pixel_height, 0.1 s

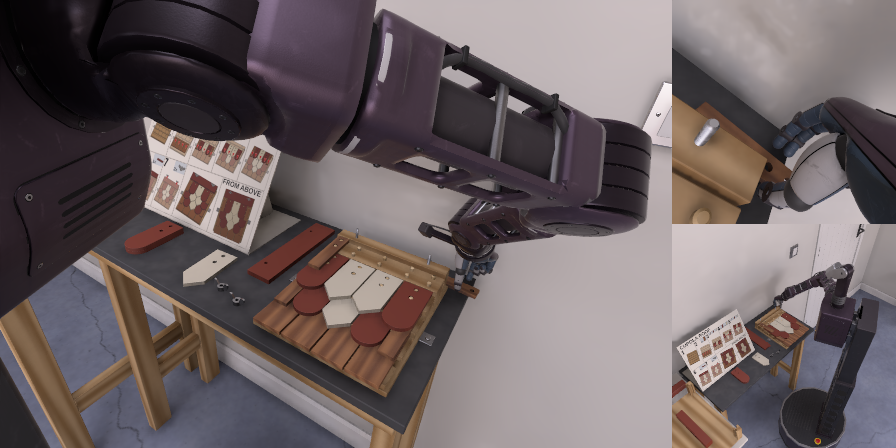R 281 452 591, 0 100 0, 59 0 81, 33, tips 12 16 105, 20 62 106, 5 62 105, -8 33 56, -18 32 50. Base. Camera 475, 3 50 87, 100 -6 0

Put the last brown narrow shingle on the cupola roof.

R461282015500500500501t500500500i500500500m500500500r500500500l501500499 B500500500
